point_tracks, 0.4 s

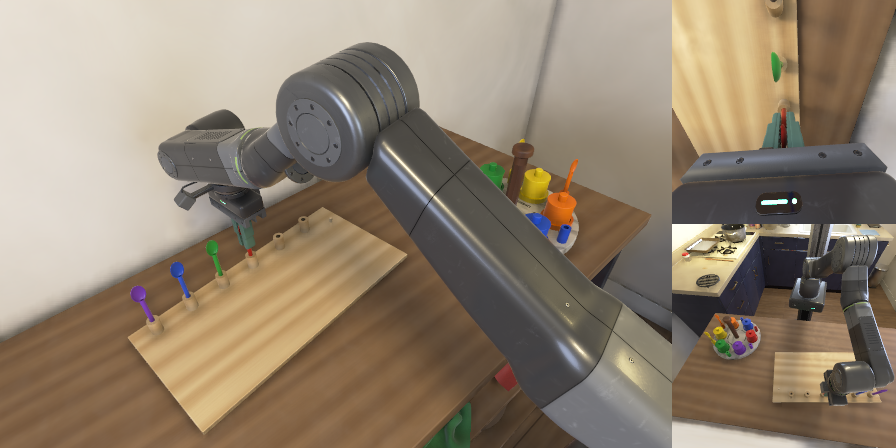R -175 31 843, 7 77 64, -72 -41 57, 7. Base. Camera 631, -7 -77 -64
0: (231.8, 188.8, 0.767)
1: (249.7, 241.9, 0.835)
2: (241.4, 236.0, 0.851)
base: (0.000, 0.000, 0.000)

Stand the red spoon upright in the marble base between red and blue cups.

0: (227.6, 169.0, 0.740)
1: (245.2, 224.8, 0.811)
2: (239.0, 220.5, 0.823)
